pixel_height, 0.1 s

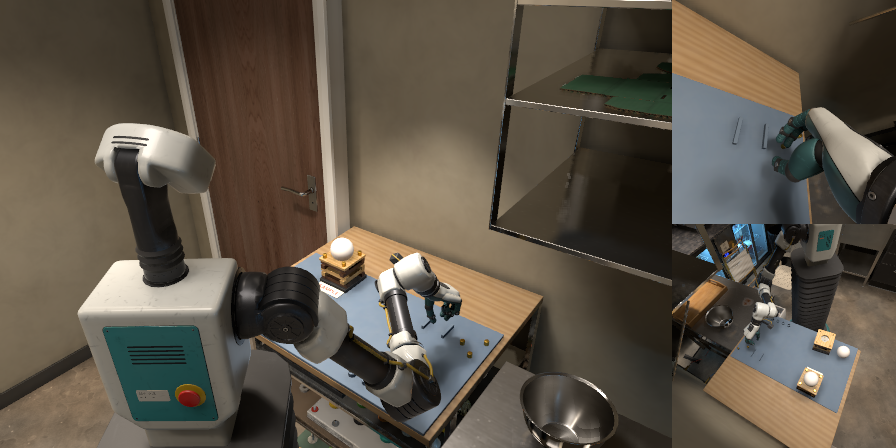R 238 885 1061, -1 100 0, 88 1 48, 21, tips 15 29 124, 24 65 125, 6 65 125, -10 40 66, -21 39 60. Base. Camera 983, -2 48 87, 100 5 0

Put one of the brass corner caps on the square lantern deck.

R456321087499529499501t500500500i500500500m500500500r500500500l500500500 B500500500
